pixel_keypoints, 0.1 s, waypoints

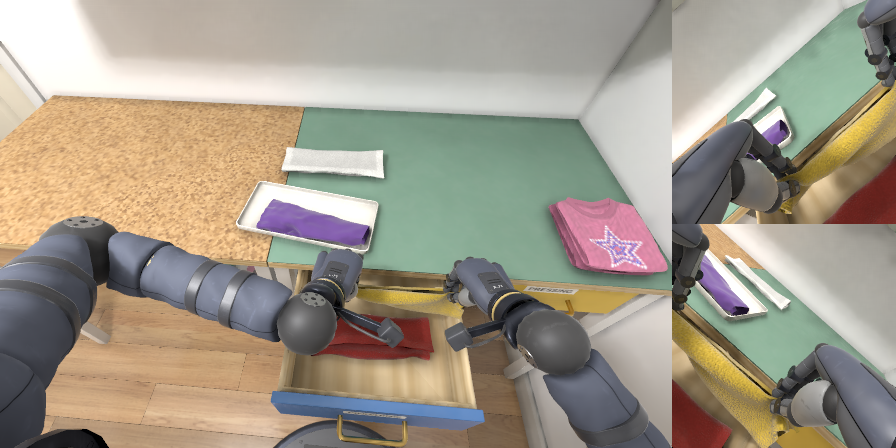R 215 125 602, -7 41 91, -12 -91 40, 0, tips 16 38 126, 20 53 126, 5 52 127, -12 47 122, -27 49 109. L 29 113 611, 11 41 90, -28 89 -37, 4, tips 16 -32 125, 21 -51 126, 4 -52 126, -13 -47 121, -28 -49 109. Base. Head 5 52. Camera 1400, 0 -62 -79

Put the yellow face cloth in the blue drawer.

R620588546595617539593602538t502526490i499485494m500491495r499500499l500500500 L490574546497605540500592536t502475491i499513495m500506497r500500500l500500500 B501500499 E497498
